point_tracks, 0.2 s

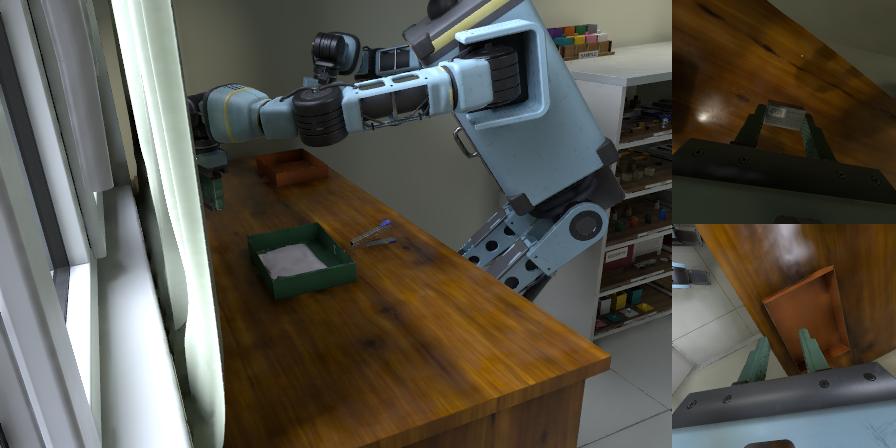R -48 -283 1583, -14 93 35, -97 -6 -23, 40. L -281 -53 1290, 7 92 39, -60 -27 75, 48. Base. Camera 492, -6 -92 -38
0: (323.8, 79.2, 1.541)
1: (328.4, 123.6, 1.590)
2: (307.5, 121.4, 1.576)
10: (204.3, 149.1, 1.243)
11: (206.5, 196.2, 1.315)
12: (219.2, 203.4, 1.264)
base: (0.000, 0.000, 0.000)

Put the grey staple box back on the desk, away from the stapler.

0: (323.7, 79.2, 1.541)
1: (328.4, 123.6, 1.590)
2: (307.5, 121.4, 1.576)
10: (201.0, 163.0, 1.251)
11: (203.3, 209.2, 1.322)
12: (215.2, 216.8, 1.272)
